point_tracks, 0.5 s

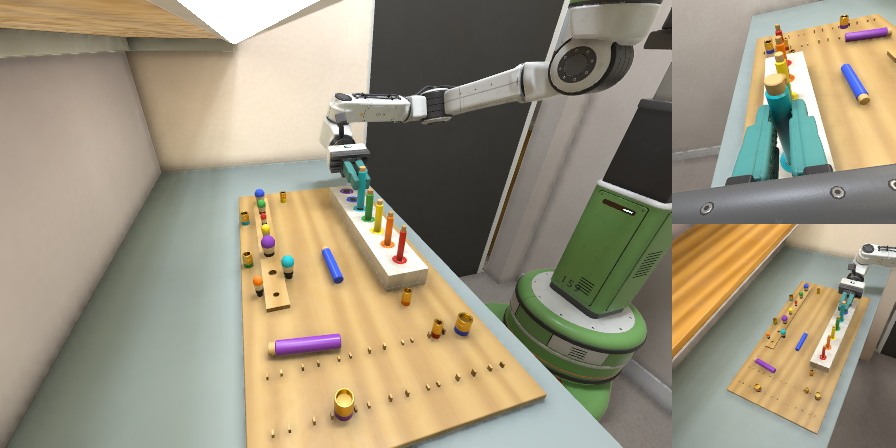R 55 -95 676, 27 69 -67, -96 14 -24, 15. Camera 1293, 1 -86 -51
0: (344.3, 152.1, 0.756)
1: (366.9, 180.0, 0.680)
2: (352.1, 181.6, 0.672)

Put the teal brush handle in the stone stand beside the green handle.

0: (343.7, 161.9, 0.769)
1: (362.7, 190.7, 0.691)
2: (354.5, 191.6, 0.687)
